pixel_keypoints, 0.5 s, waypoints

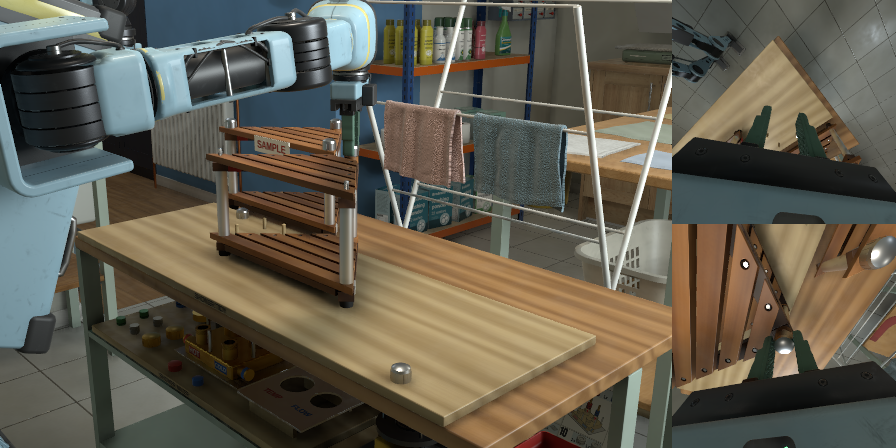R 27 -140 1444, 1 96 29, 25 -28 93, 26. L -431 -240 1618, 1 96 29, 22 -28 93, 35. Base. Camera 510, 0 -96 -29

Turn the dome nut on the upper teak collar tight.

R513284500509385514519383487 L283233500 B500500500
